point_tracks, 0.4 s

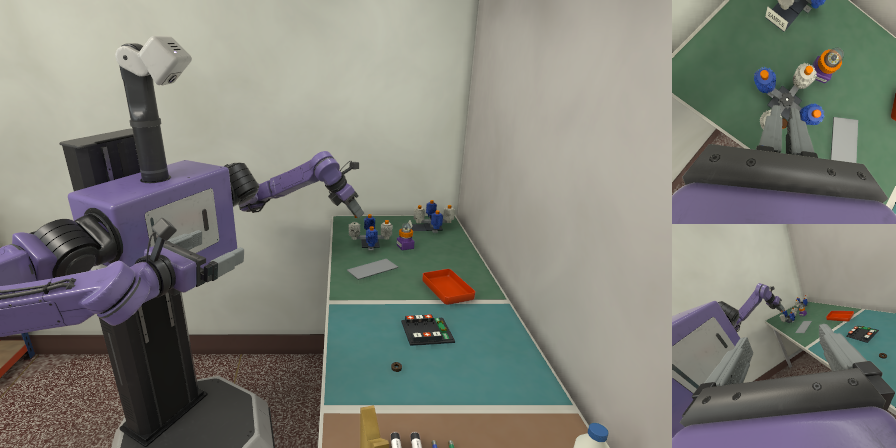R -224 44 830, 49 -28 82, 86 30 -42, 94. L 72 -40 1483, 52 66 54, 45 34 -83, 13. Camera 667, -1 -92 -39
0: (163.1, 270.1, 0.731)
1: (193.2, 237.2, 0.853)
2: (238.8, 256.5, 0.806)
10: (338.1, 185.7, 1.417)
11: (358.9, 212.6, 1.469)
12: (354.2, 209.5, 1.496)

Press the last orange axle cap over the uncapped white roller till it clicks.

0: (163.1, 270.1, 0.731)
1: (193.2, 237.2, 0.853)
2: (238.8, 256.6, 0.806)
10: (336.7, 188.4, 1.434)
11: (356.2, 214.0, 1.493)
12: (353.1, 212.1, 1.510)
